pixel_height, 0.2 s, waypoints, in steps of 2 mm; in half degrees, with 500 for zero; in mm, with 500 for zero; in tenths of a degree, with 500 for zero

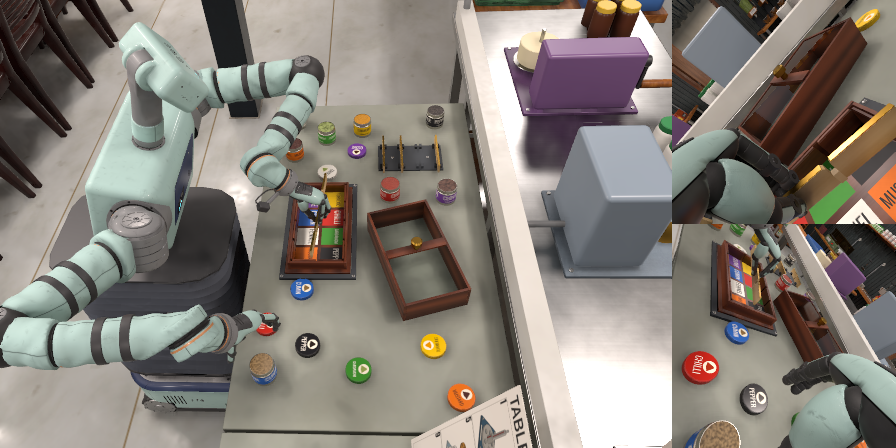R -207 920 487, 0 100 0, 73 0 68, 81, tips 13 -10 103, 20 89 104, 6 90 105. L -96 999 856, 11 99 0, -99 11 4, 0, tips 13 -32 104, 21 -43 106, 6 -44 105. Base. Camera 1873, -4 77 64, 100 5 0

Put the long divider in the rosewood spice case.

R251340476500500500500t500500500i500500500m500500500 L318217436500493500500t506467481i494517491m497514491 B500501501
